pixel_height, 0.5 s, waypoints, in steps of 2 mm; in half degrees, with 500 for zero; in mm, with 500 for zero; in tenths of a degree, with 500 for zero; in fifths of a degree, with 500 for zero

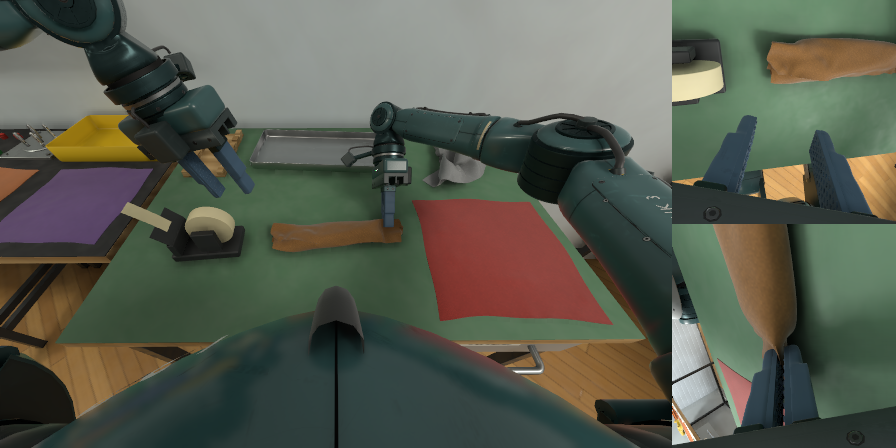R 109 386 331, 0 68 -73, -6 73 68, 4. L -153 231 267, 29 96 1, 95 -28 -15, 43. Base. Head 0 50. Camera 1227, 0 77 64, 100 0 0

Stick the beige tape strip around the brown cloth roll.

R386220421500500500497 L147174508496488476492 B500500500 E501500
